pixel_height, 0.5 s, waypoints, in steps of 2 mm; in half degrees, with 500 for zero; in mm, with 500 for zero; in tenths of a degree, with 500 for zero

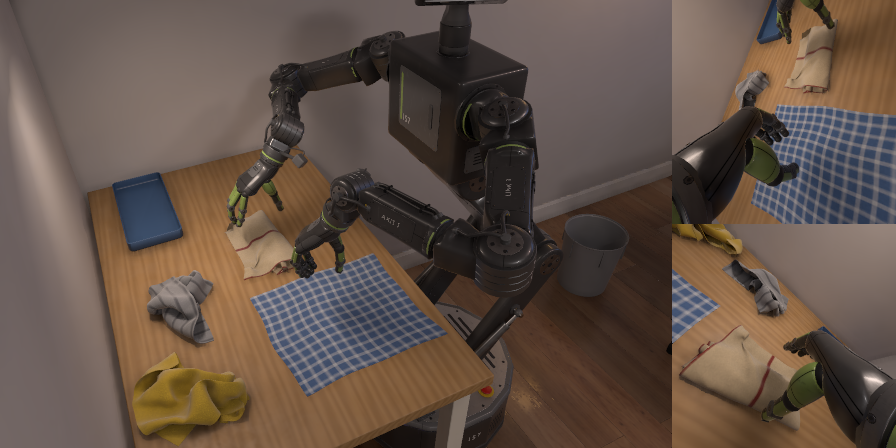R -220 800 1105, 0 100 0, -87 0 -49, 96, tips 15 -11 123, 21 102 126, 3 105 125, -13 106 121, -28 104 103. L -51 766 865, 16 98 -6, 93 -17 -33, 44, tips 15 -17 124, 21 -77 126, 4 -76 125, -13 -77 121, -27 -79 109. Base. Camera 1672, -2 60 80, 100 4 0

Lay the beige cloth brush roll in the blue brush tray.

R267236401500502501500t500499500i500504498m500501500r500501500l500501500 L324266453500500500501t500500500i500500500m500500500l500500500 B500500500
